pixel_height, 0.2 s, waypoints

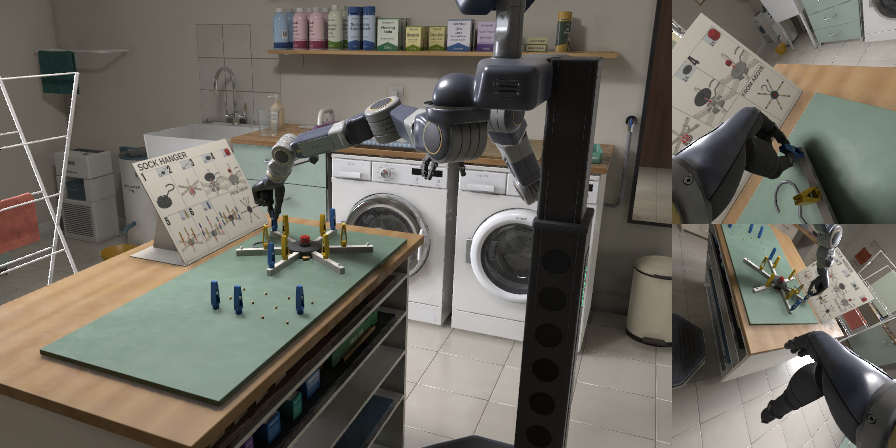R 331 431 1887, 0 100 0, -94 0 -33, 96, tips 15 -12 123, 21 106 124, 4 106 125, -13 107 122, -28 104 102. L -185 518 1765, 0 100 0, 57 0 -82, 2, tips 16 -34 124, 16 -58 125, 7 -45 63, -10 -43 56, -22 -42 51. Base. Camera 603, 0 30 95, 100 1 0

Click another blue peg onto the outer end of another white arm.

R445173172500500500500 L273213085500501500498t502489497i502511496m500500500r500500500l501500500 B500500500
